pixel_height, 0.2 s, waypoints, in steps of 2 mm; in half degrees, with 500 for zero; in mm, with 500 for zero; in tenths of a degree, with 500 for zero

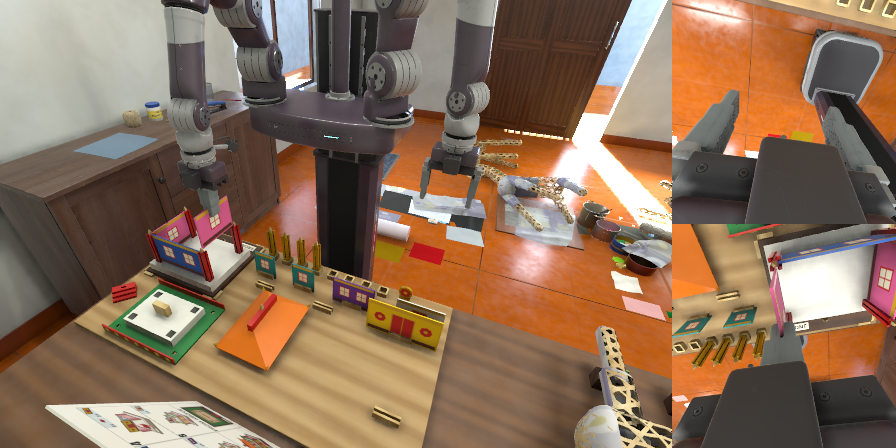R -291 434 670, 0 100 0, -91 0 42, 2. L 263 401 682, 0 100 -1, -91 1 41, 94. Base. Camera 1384, 1 58 82, 100 -1 0

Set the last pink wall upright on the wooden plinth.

R212211472500500500498 L445196491
